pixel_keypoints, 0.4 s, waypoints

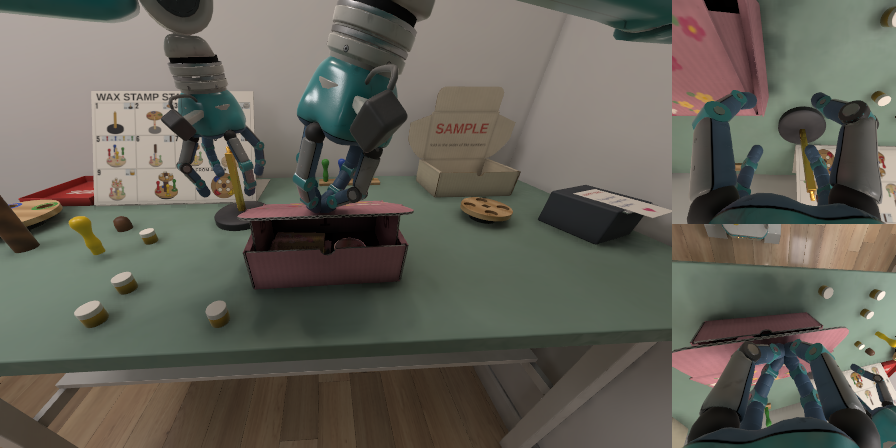R -16 -25 245, -29 76 57, -73 -57 38, 0, tips 0 -6 121, 6 0 122, 0 6 122, -6 0 121. L -169 -75 368, 0 78 63, -66 47 -58, 79, tips 0 46 124, 46 0 123, 0 -46 123, -46 0 123. Base. Head -3 30. Camera 1108, 0 -87 -50

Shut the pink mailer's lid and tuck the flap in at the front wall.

R523372553492534539480519537t500506496i489500493m500488493r511500493 L432315657422438635465409621t500500500i500500500m500500500r500500500 B500500500
